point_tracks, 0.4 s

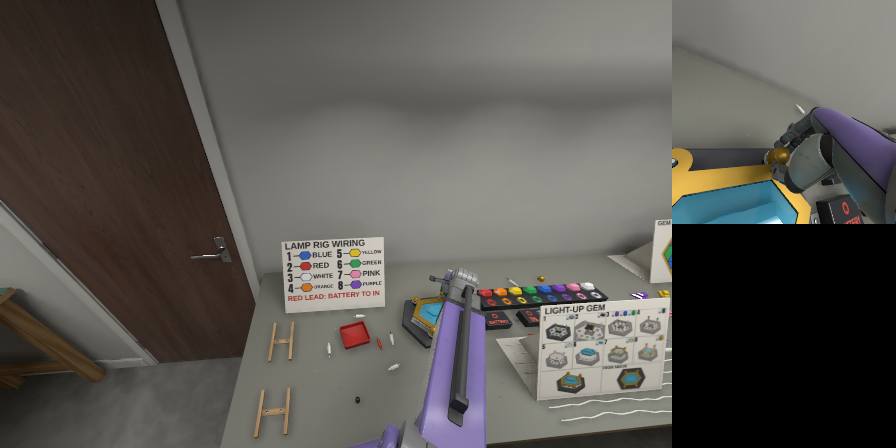R 447 287 926, -2 82 57, 45 -50 74, 17, tips 15 32 121, 25 63 123, 6 65 123, -8 28 68, -17 30 59. Base. Camera 1703, 0 -82 -57
0: (452.2, 272.1, 0.858)
1: (442.7, 295.7, 0.912)
2: (443.6, 289.2, 0.940)
3: (0.015, 0.032, 0.121)
4: (0.025, 0.063, 0.123)
5: (0.006, 0.065, 0.123)
6: (-0.008, 0.028, 0.068)
7: (-0.017, 0.030, 0.059)
base: (0.000, 0.000, 0.000)

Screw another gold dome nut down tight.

0: (451.6, 271.7, 0.858)
1: (440.6, 292.5, 0.924)
2: (445.5, 291.6, 0.928)
3: (0.017, 0.044, 0.118)
4: (0.023, 0.055, 0.121)
5: (0.005, 0.057, 0.120)
6: (-0.008, 0.028, 0.064)
7: (-0.017, 0.031, 0.057)
